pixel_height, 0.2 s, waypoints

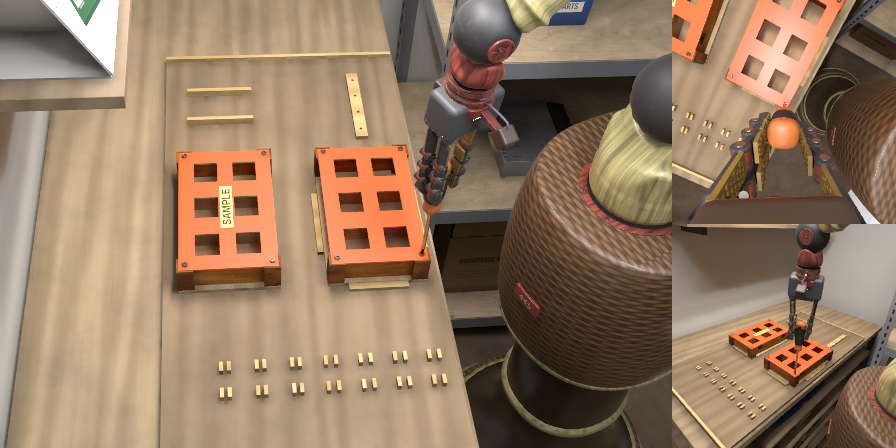R 203 965 929, -5 100 5, 81 2 58, 31. Base. Camera 1208, 4 75 66, 100 -5 0

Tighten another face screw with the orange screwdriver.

R439181240499533500484 B500500500
